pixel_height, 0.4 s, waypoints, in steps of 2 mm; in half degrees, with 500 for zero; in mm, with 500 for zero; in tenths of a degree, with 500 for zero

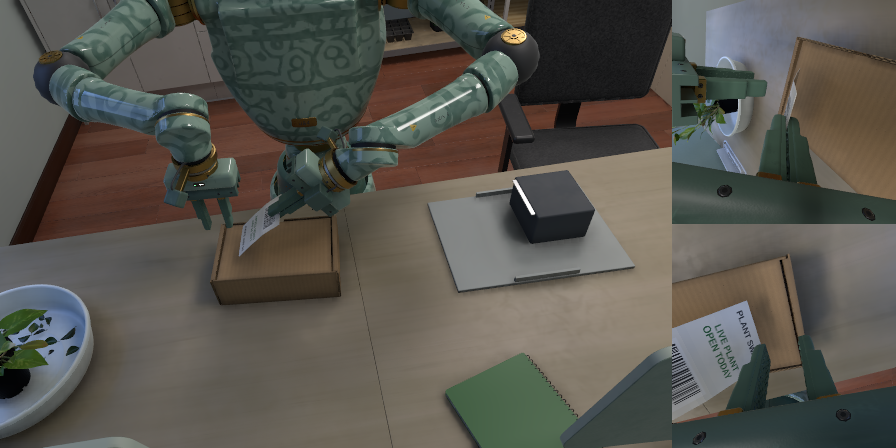R -263 610 628, 0 100 1, -100 0 -4, 28. L -154 593 626, -82 57 -2, 57 82 2, 0. Base. Camera 1510, -6 71 70, 100 8 0

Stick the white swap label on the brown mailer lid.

R226223446500500500500 L289229434500500500499 B500500500
